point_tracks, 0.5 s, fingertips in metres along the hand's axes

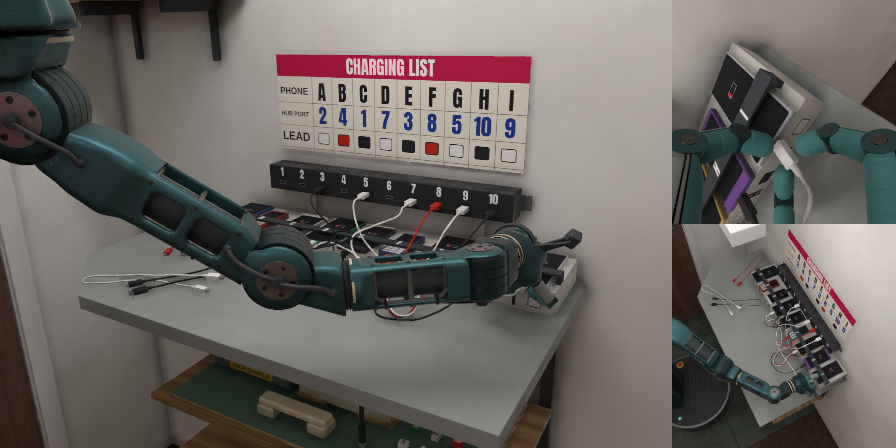R 312 102 1015, 42 44 79, -35 89 -30, 24, tips 0 -19 136, 17 10 137, -19 11 136. Base. Camera 491, -3 -94 -33
0: (510.2, 256.1, 0.920)
1: (527.7, 272.9, 1.022)
2: (520.9, 297.2, 1.008)
3 thumb: (0.000, -0.019, 0.136)
4 index: (0.017, 0.010, 0.137)
5 middle: (-0.019, 0.011, 0.136)
base: (0.000, 0.000, 0.000)

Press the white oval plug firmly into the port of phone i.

0: (503.8, 271.1, 0.906)
1: (523.6, 278.2, 1.010)
2: (517.5, 303.3, 1.001)
3 thumb: (0.000, -0.019, 0.137)
5 middle: (-0.018, 0.010, 0.136)
